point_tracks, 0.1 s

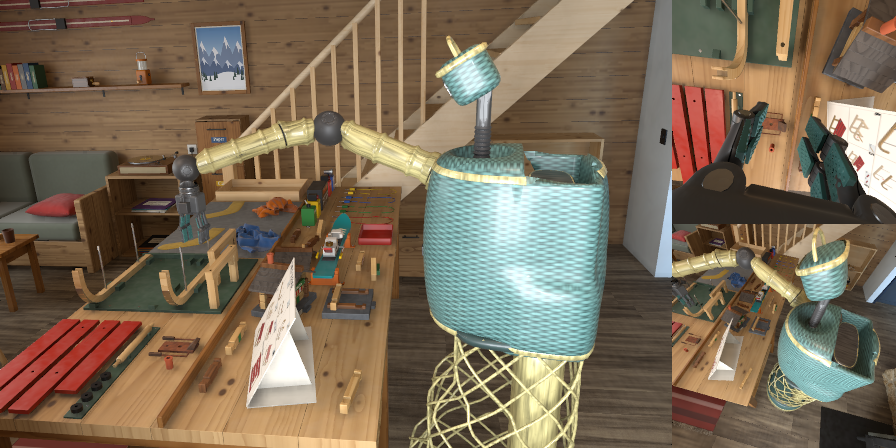R -468 40 1828, 4 94 33, 95 7 -31, 51. Base. Camera 951, -4 -95 -32
0: (189.8, 200.6, 1.789)
1: (185.1, 234.3, 1.839)
2: (203.8, 235.9, 1.817)
base: (0.000, 0.000, 0.000)

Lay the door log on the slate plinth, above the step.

0: (194.1, 204.9, 1.782)
1: (189.2, 238.8, 1.831)
2: (208.0, 240.4, 1.810)
